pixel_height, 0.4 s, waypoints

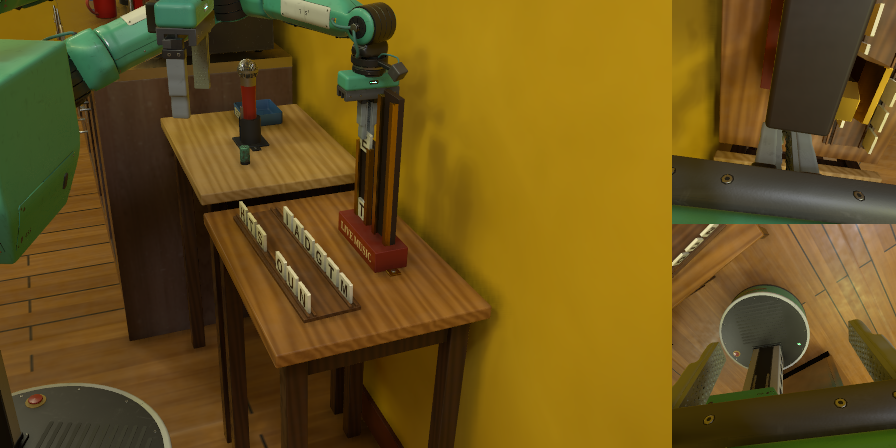R -178 278 877, 0 100 0, -4 0 -100, 110. L 69 489 1316, -1 100 0, -93 -1 -37, 5. Base. Camera 725, 1 47 88, 100 -2 0

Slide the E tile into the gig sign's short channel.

R191091448500500500500 L365130236500501500517 B499500501
